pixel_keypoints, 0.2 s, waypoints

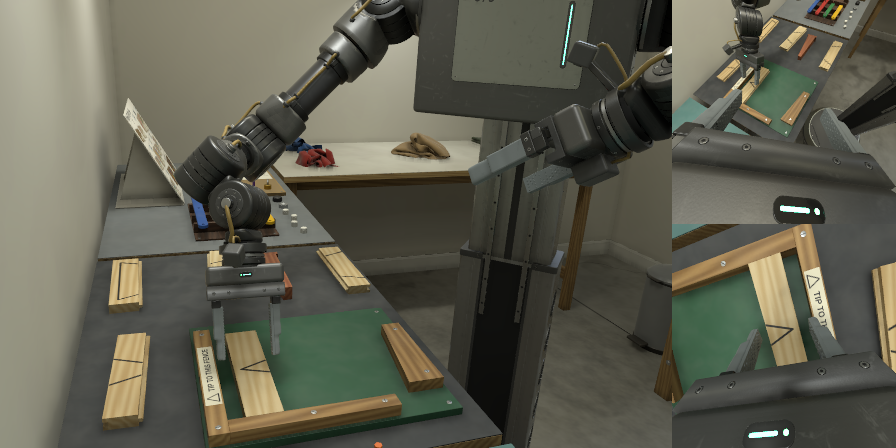R -127 181 833, 7 99 -10, -97 4 -24, 66. L 206 -55 683, -64 36 68, 74 4 67, 110. Base. Camera 1361, 4 -95 -32

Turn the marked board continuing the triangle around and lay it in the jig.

R408551493434675485375674507 L766359500 B500500500
